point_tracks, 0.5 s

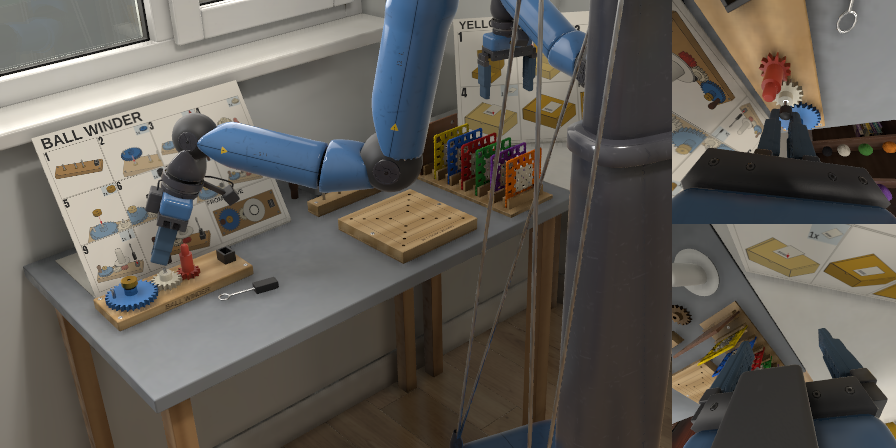R 370 -294 1862, 7 89 45, 94 -21 26, 94. L -301 51 1473, -33 86 38, 14 45 -88, 15. Base. Camera 776, -7 -89 -45
0: (506.7, 32.6, 1.807)
1: (482.0, 91.8, 1.847)
2: (528.9, 82.9, 1.877)
10: (178.0, 191.3, 1.427)
11: (159.2, 257.5, 1.457)
12: (160.1, 247.8, 1.488)
base: (0.000, 0.000, 0.000)

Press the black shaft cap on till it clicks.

0: (506.9, 32.5, 1.807)
1: (482.2, 91.7, 1.847)
2: (529.1, 82.9, 1.877)
10: (175.9, 194.4, 1.429)
11: (157.1, 258.4, 1.466)
12: (157.7, 252.7, 1.484)
